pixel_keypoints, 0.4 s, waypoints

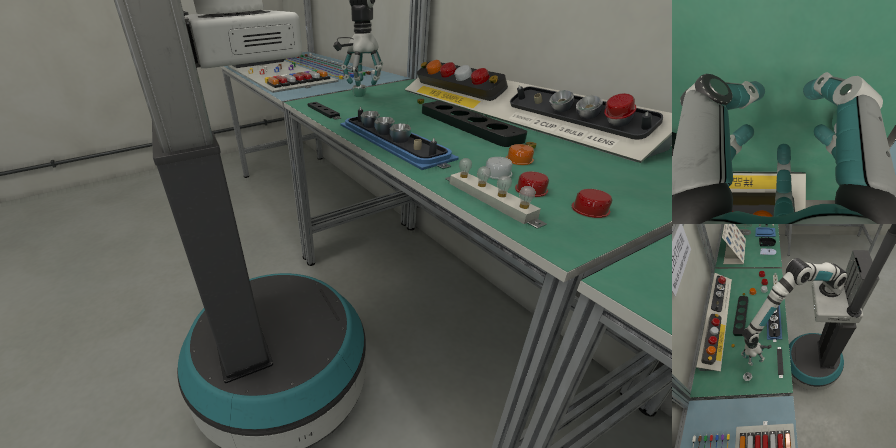R 99 -518 1336, 6 85 53, 46 -49 74, 75, tips 0 -46 146, 44 -14 147, 27 37 147, -27 37 147, -43 -14 147. Base. Camera 1167, -6 -84 -53

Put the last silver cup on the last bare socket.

R521229576516284573528276574t500500500i499500500m500500500r500500500l500500500 B500500500
